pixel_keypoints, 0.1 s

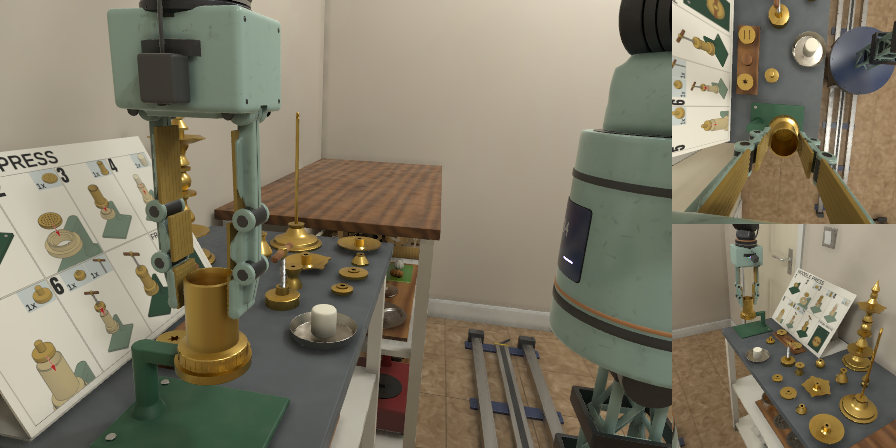R -121 58 451, -3 96 27, 96 10 -27, 51. Camera 344, 3 -96 -26

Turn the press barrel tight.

R370402502352578508400597492
